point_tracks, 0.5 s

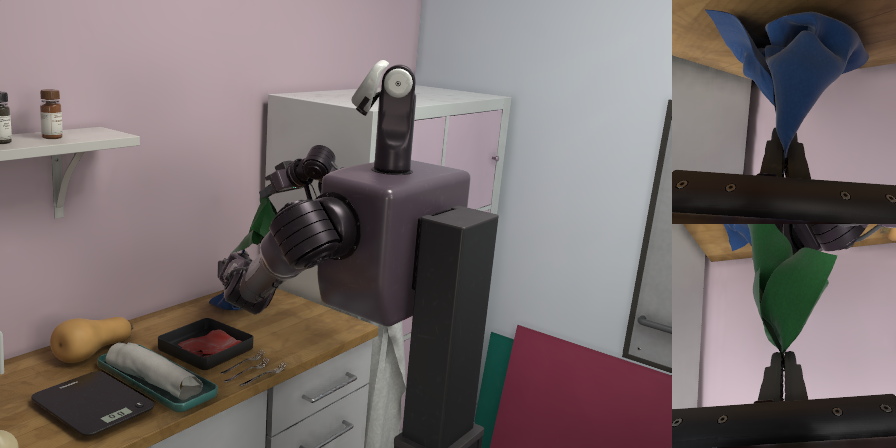R -182 -80 1902, -68 32 66, -64 17 -75, 2. L -280 134 2099, -15 9 99, -99 -2 -14, 2. Base. Camera 1708, 6 -96 -27
0: (294.5, 175.2, 1.823)
1: (267.8, 191.6, 1.910)
2: (261.7, 192.8, 1.894)
10: (237.6, 268.6, 1.980)
11: (233.0, 269.8, 2.097)
12: (241.0, 269.9, 2.100)
base: (0.000, 0.000, 0.000)

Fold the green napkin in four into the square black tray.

0: (296.7, 174.6, 1.816)
1: (269.3, 190.8, 1.903)
2: (263.8, 191.9, 1.888)
10: (236.8, 271.7, 1.985)
11: (232.4, 273.2, 2.101)
12: (239.4, 273.3, 2.104)
base: (0.000, 0.000, 0.001)
